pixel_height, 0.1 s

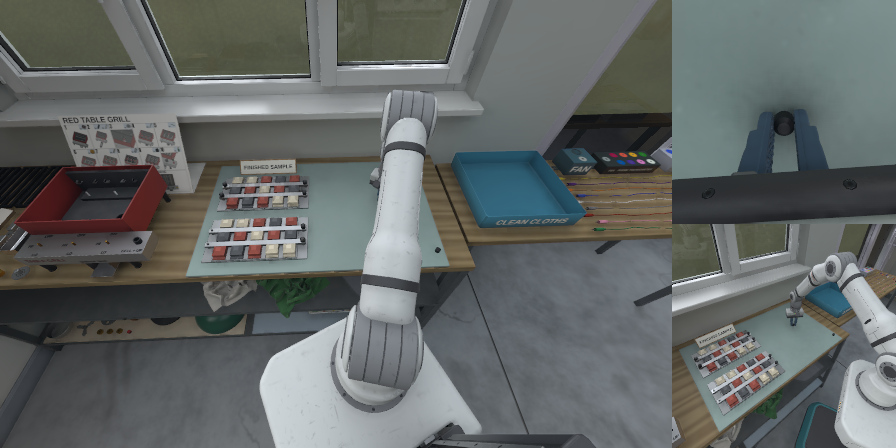R 183 771 727, 0 100 -1, -89 0 46, 16. Base. Head -27 52. Camera 793, 0 79 62, 100 0 0

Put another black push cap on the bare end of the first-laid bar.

R382196031500500500493 B500500500
